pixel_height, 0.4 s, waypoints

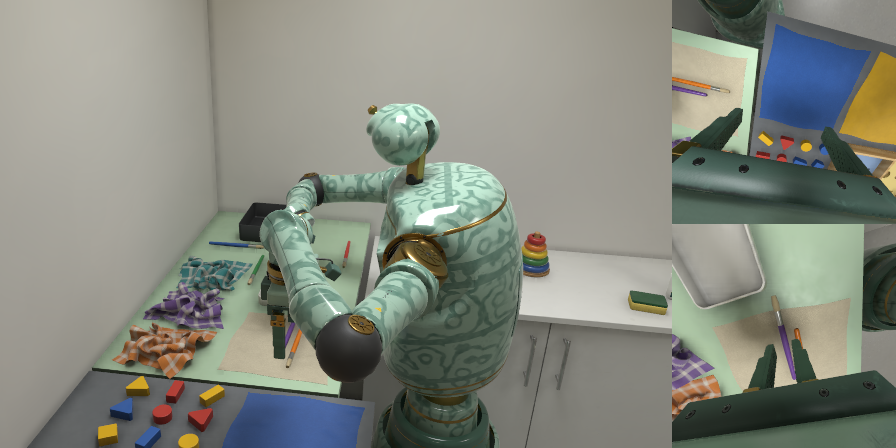R -80 779 1296, 0 100 -1, 99 0 -15, 23. L -74 654 961, 0 100 0, -14 0 -99, 110. Base. Camera 857, 1 40 91, 100 -3 0

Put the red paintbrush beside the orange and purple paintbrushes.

R308271078501500500503 L286332203500500500500 B500500500
